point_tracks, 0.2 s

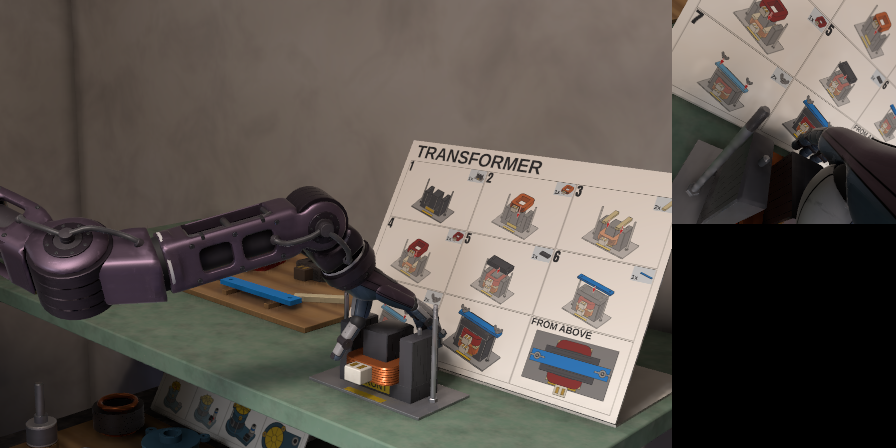R 57 153 1188, 0 97 24, 90 -10 43, 81, tips 12 -23 96, 18 102 96, 3 102 98, -10 102 95, -24 99 77. Base. Camera 454, 1 -98 -22
0: (383.3, 253.4, 1.159)
1: (345.2, 355.7, 1.166)
2: (418.2, 342.4, 1.209)
3: (0.012, -0.023, 0.096)
4: (0.018, 0.102, 0.096)
5: (0.003, 0.102, 0.098)
6: (-0.010, 0.102, 0.095)
7: (-0.024, 0.099, 0.077)
base: (0.000, 0.000, 0.000)

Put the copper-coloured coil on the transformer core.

0: (384.0, 222.7, 1.152)
1: (345.7, 325.9, 1.159)
2: (419.1, 313.6, 1.201)
3: (0.012, -0.022, 0.096)
6: (-0.010, 0.103, 0.095)
